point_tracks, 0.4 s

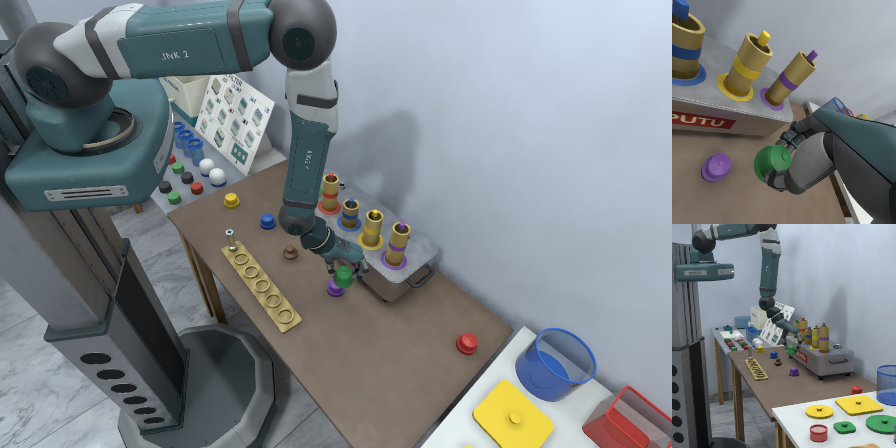R 21 122 921, -6 70 71, 100 3 6, 33, tips 15 22 124, 24 71 125, 6 70 125. Camera 900, 6 -69 -72
0: (347.3, 239.9, 0.835)
1: (332.6, 271.8, 0.920)
2: (354.0, 272.2, 0.923)
3: (0.015, 0.022, 0.124)
4: (0.024, 0.071, 0.125)
5: (0.006, 0.070, 0.125)

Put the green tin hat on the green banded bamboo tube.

0: (337.4, 196.0, 0.859)
1: (327.1, 232.0, 0.942)
2: (341.8, 230.1, 0.949)
3: (0.016, 0.035, 0.121)
4: (0.023, 0.064, 0.124)
5: (0.006, 0.064, 0.123)
